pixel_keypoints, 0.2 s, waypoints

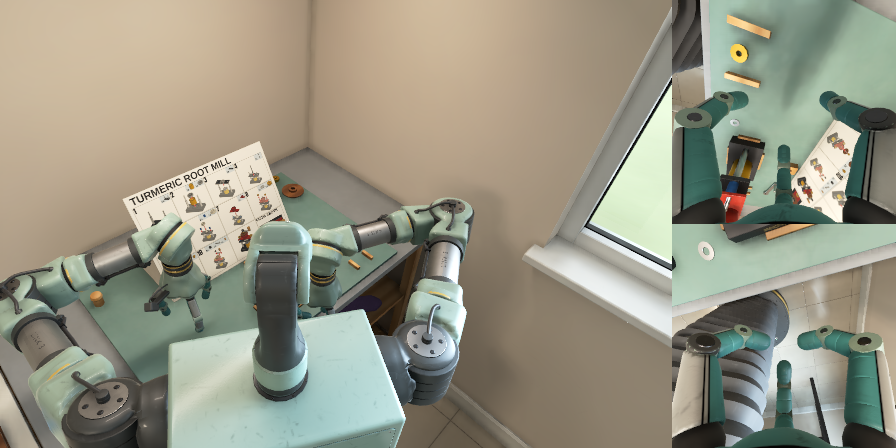R -41 225 1054, -7 74 66, 100 3 6, 34, tips 0 -25 132, 22 12 133, -21 12 133. L -337 200 1026, -6 74 67, -100 0 -9, 90, tips 0 53 147, 46 -26 146, -46 -26 147. Base. Camera 986, 6 -74 -67

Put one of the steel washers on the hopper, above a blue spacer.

R472597500461651493481641508t500501500i500500500m500500500 L326600495311650495362648495t500501500i500500500m499500500 B500500500
